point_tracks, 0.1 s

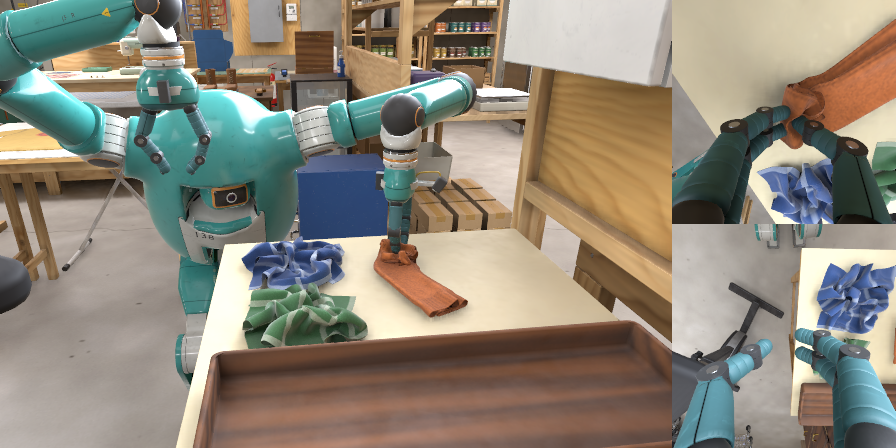R -253 -97 772, 1 92 39, 98 -8 16, 24, tips 0 -22 145, 12 20 146, -12 20 146. L 114 33 901, 1 93 38, -24 37 -90, 2, tips 0 17 144, 12 -1 145, -12 -2 146. Base. Camera 1219, -1 -92 -39
0: (166.3, 85.2, 0.725)
1: (162.9, 163.2, 0.769)
2: (191.6, 161.6, 0.776)
3: (0.000, -0.022, 0.145)
4: (0.012, 0.020, 0.146)
5: (-0.012, 0.020, 0.146)
10: (398.5, 179.1, 0.856)
11: (395.3, 243.0, 0.891)
12: (396.8, 238.4, 0.911)
13: (0.000, 0.017, 0.144)
14: (0.012, -0.001, 0.145)
15: (-0.012, -0.002, 0.146)
base: (0.000, 0.000, 0.000)

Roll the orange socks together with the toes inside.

0: (166.3, 85.3, 0.725)
1: (162.7, 163.4, 0.768)
2: (191.7, 161.7, 0.776)
10: (397.0, 172.9, 0.838)
11: (393.8, 235.7, 0.885)
12: (394.2, 230.5, 0.903)
13: (0.000, 0.006, 0.140)
14: (0.012, 0.006, 0.142)
15: (-0.012, 0.007, 0.141)
